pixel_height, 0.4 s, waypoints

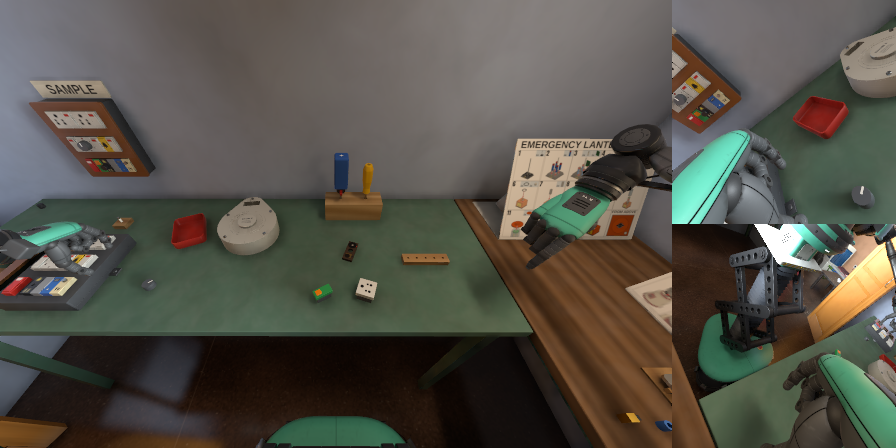R 421 363 282, 2 100 -2, -86 1 -50, 43, tips 15 7 125, 15 87 125, 7 44 74, -10 40 66, -22 39 59. L -555 417 320, 1 99 13, 0 13 -99, 36, tips 15 -12 125, 15 -82 125, 7 -44 74, -10 -40 66, -22 -39 59. Base. Head 0 38. Camera 536, 0 70 72, 100 0 0

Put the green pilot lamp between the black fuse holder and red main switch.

R542255174500500500499t500500500i500500500m500500500r500501499l500500500 L096256119500500500501t500500500i500500500m500500500r500500499l500500500 B469407501
